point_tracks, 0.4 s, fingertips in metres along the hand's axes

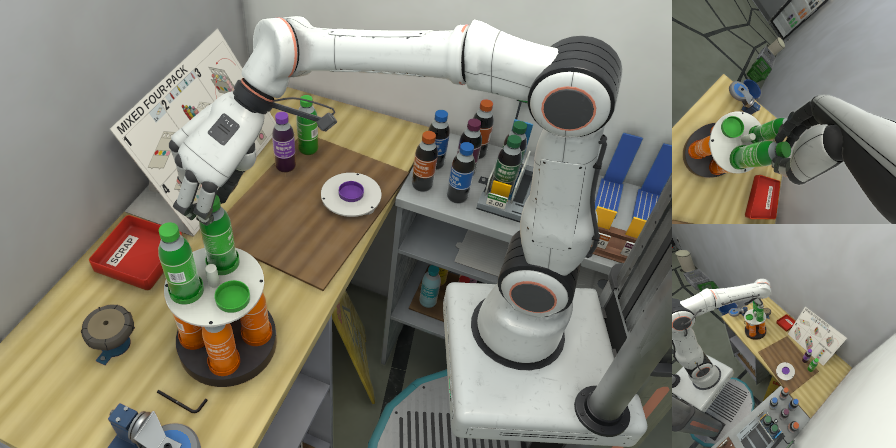R -207 -35 1071, -28 52 80, -57 58 -58, 24, tips 20 44 176, 34 90 178, 9 89 178, -14 61 79, -31 59 72. Camera 1125, 0 -67 -74
0: (221.2, 158.9, 0.975)
1: (220.5, 194.7, 1.084)
2: (202.4, 209.6, 1.058)
3 thumb: (0.020, 0.044, 0.176)
4 index: (0.034, 0.090, 0.178)
5 middle: (0.009, 0.089, 0.178)
6 ring: (-0.014, 0.061, 0.079)
7 little: (-0.031, 0.059, 0.072)

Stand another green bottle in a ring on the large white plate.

0: (220.7, 159.2, 0.975)
1: (223.0, 193.0, 1.088)
2: (199.9, 212.3, 1.055)
3 thumb: (0.021, 0.037, 0.176)
4 index: (0.034, 0.097, 0.177)
5 middle: (0.009, 0.097, 0.178)
6 ring: (-0.014, 0.061, 0.083)
7 little: (-0.031, 0.058, 0.074)
